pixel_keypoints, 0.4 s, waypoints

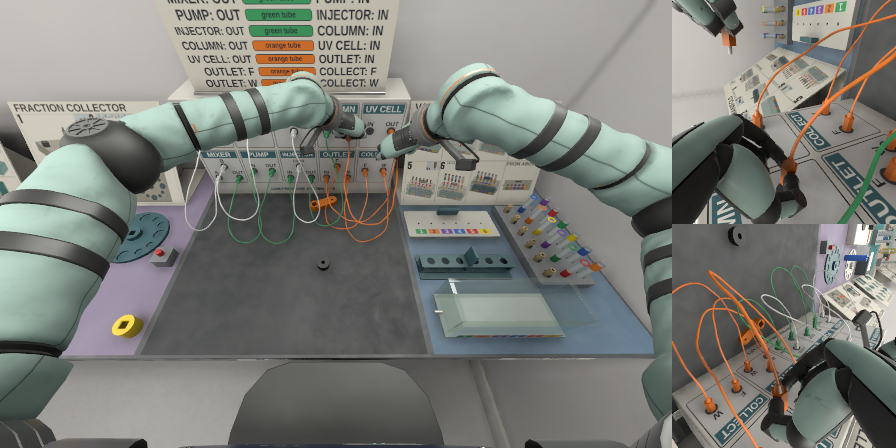R 129 -155 495, 21 -14 97, -95 19 23, 4, tips 15 27 91, 15 48 92, 6 38 53. L 34 -226 583, -3 -12 99, -100 -3 -3, 4, tips 15 -27 91, 15 -48 92, 6 -38 52. Base. Head 0 46. Camera 1391, 0 -62 -78

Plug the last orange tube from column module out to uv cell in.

R560377500561393501554396498t501508496i501493497m500500500 L517344509508367507514367507t501492496i501507496m500500500
